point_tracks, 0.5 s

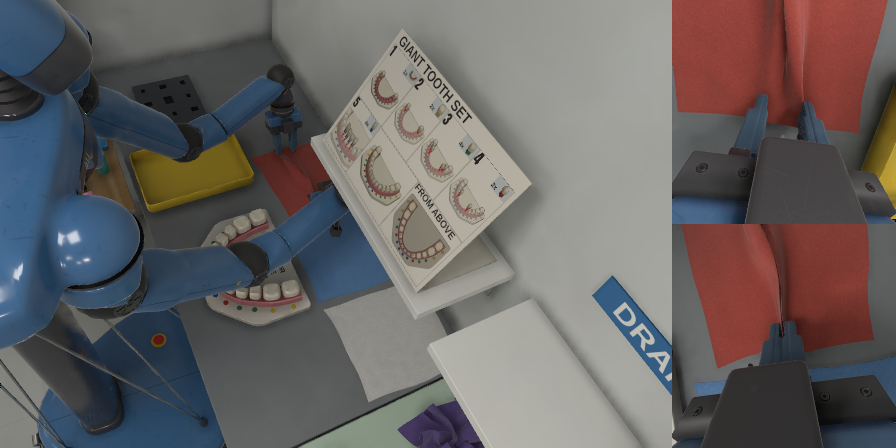R -50 -64 1557, -32 3 95, 91 -27 31, 4. L -149 -222 1648, 0 75 66, -91 27 -31, 36. Base. Camera 1252, 10 -57 -81
0: (330.4, 196.9, 1.444)
1: (313.1, 201.1, 1.554)
2: (321.0, 198.9, 1.561)
10: (281.9, 111.4, 1.569)
11: (275.6, 149.6, 1.639)
12: (293.3, 145.3, 1.656)
base: (0.000, 0.000, 0.000)

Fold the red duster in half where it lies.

0: (330.5, 197.5, 1.445)
1: (313.0, 201.8, 1.555)
2: (321.5, 199.4, 1.563)
10: (281.4, 114.8, 1.579)
11: (275.1, 152.6, 1.649)
12: (292.7, 148.3, 1.666)
